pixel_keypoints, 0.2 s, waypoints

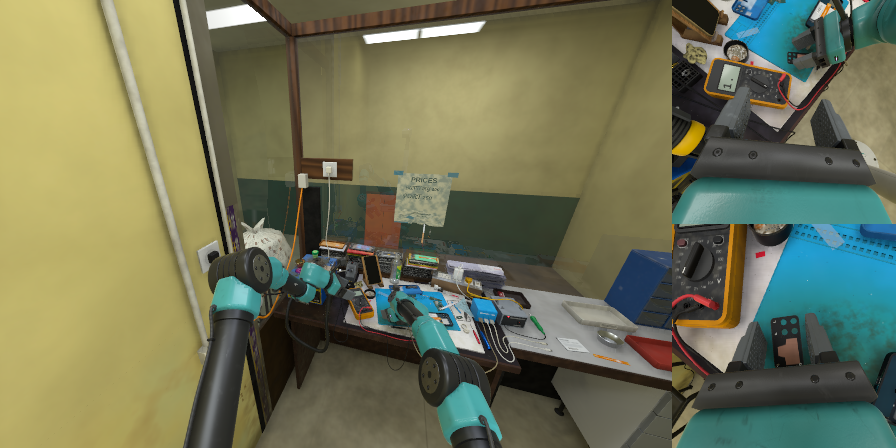R 245 406 1030, -31 35 88, 91 -15 38, 49. L 50 282 965, 78 44 43, 29 36 -89, 76. Camera 780, 0 -93 -37

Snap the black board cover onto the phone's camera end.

R567630500548632504556627496 L488582500514606500507586500
